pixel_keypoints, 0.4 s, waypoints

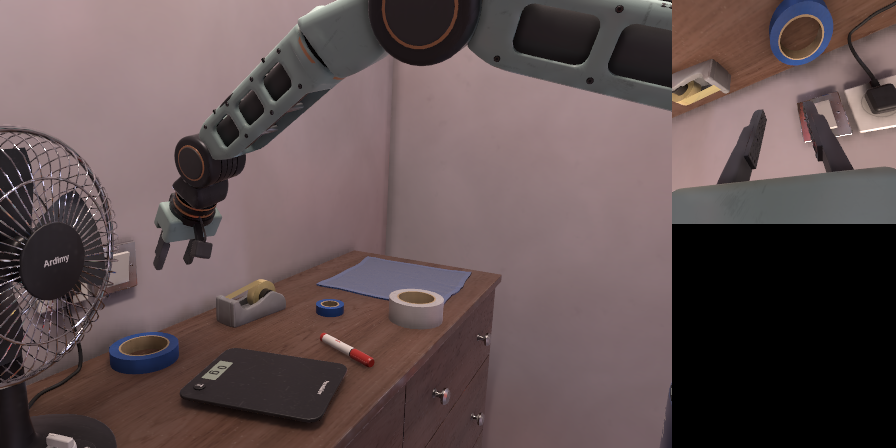R -277 68 845, -42 70 57, -72 12 -68, 42. Camera 406, 2 -98 -20

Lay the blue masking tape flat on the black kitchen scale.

R357570524356631522322645523
